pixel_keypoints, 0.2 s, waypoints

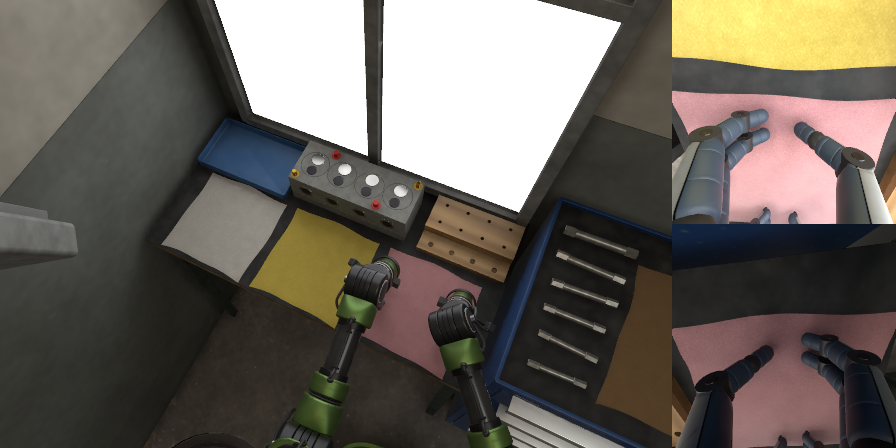R 275 239 1233, 7 44 90, -46 81 -36, 30, tips 0 -20 145, 12 27 146, -12 26 147. L 115 169 1280, 7 44 90, 52 -78 34, 26, tips 0 19 144, 12 -25 146, -12 -22 146. Base. Camera 1247, -7 -44 -90

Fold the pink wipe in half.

R620626503617635502610659504t500504500i500500501m500499500 L545575503548594499543605506t500483493i500517495m500515495 B500500500
